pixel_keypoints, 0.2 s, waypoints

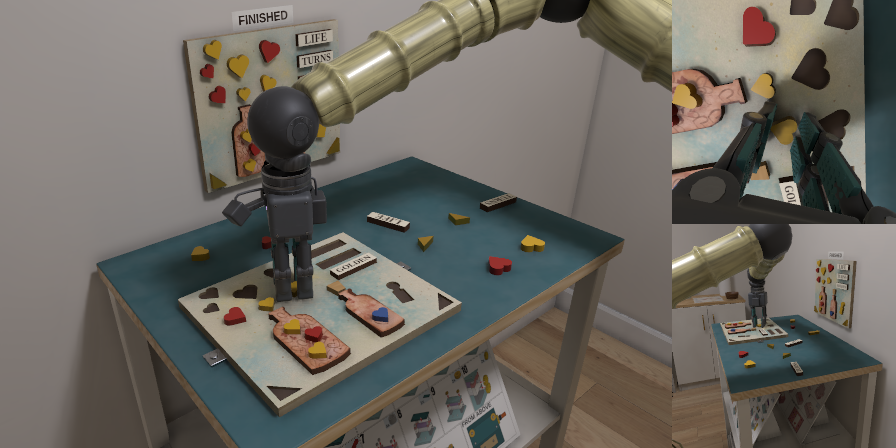R -61 80 791, 1 88 47, -17 -46 87, 29. Base. Camera 477, -2 -88 -47

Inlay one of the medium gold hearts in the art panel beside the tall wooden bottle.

R452466499458593499454565499 B500500500
